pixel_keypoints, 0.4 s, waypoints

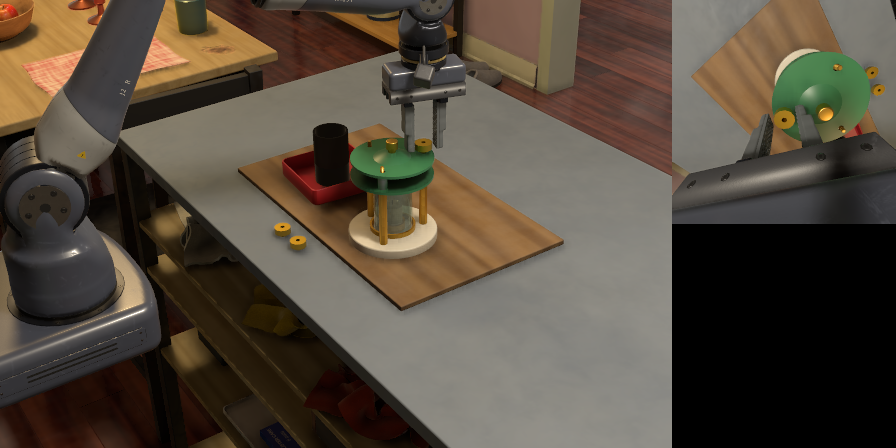R 128 -122 1485, 5 86 51, -97 15 -17, 32. Base. Camera 842, -4 -85 -52

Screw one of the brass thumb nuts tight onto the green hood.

R586260500592362511579385490
